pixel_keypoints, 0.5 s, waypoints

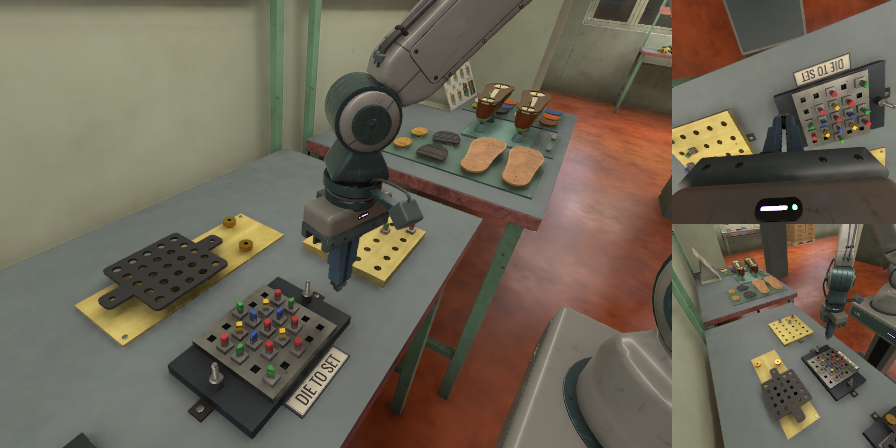R 6 67 521, -10 82 56, -73 32 -61, 6. Base. Camera 448, 9 -83 -55

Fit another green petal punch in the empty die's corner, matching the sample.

R494511478491612478483624480 B500500500
